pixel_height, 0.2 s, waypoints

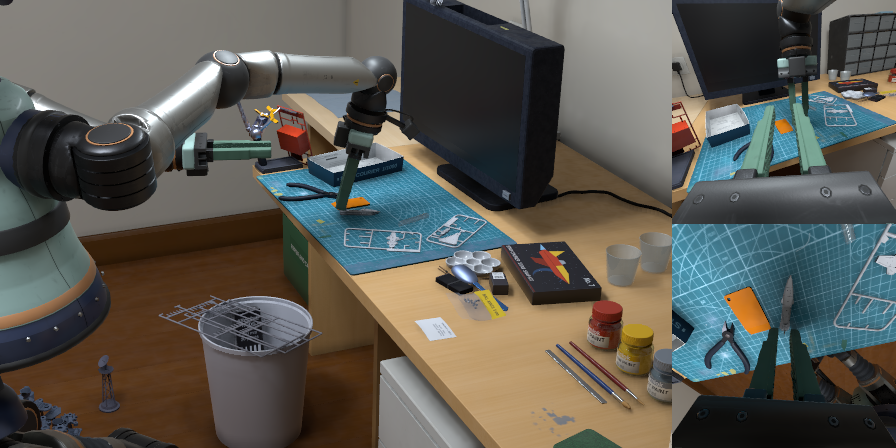R 14 750 1790, -24 97 -1, -2 -1 -100, 14. L -120 665 1811, 100 0 7, 7 0 -100, 22. Camera 780, 0 41 91, 100 0 0

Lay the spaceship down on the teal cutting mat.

R342194039
